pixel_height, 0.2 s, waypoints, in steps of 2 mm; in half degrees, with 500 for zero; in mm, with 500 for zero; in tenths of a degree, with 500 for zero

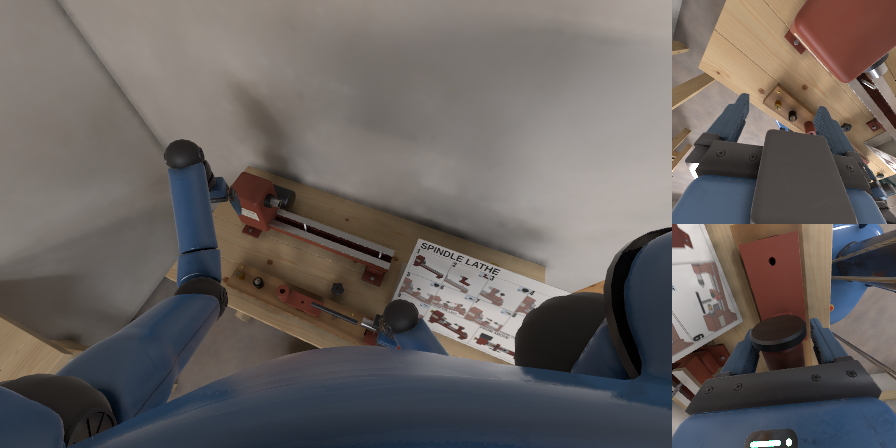R 141 853 132, 0 100 0, -38 0 -92, 70. L -336 688 443, 0 100 0, 99 0 14, 94. Base. Camera 1718, 0 86 50, 100 0 0

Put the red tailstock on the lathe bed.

R384333431500500500500 L219210515 B500500500
